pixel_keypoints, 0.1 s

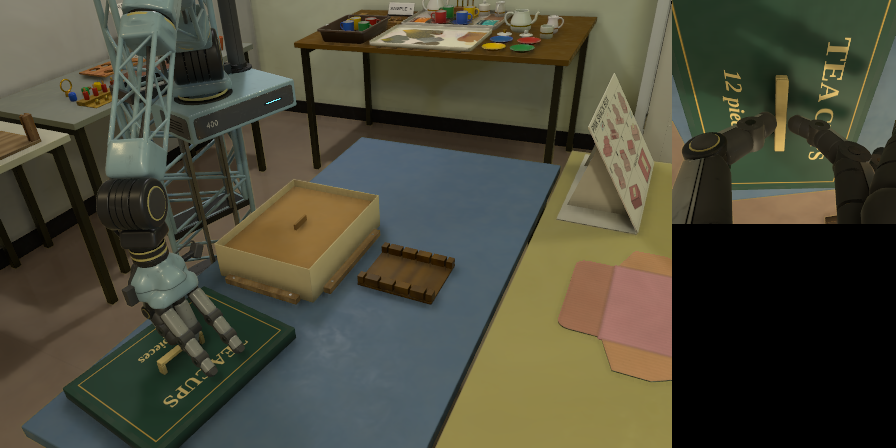R -283 207 1036, 13 86 49, 80 21 -57, 12, tips 0 -21 174, 30 122 159, 0 15 175, -30 119 162. Base. Camera 767, -8 -85 -52

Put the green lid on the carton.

R325594504340671500347676507t500509497i500498502m500488496r500502498 B500500500
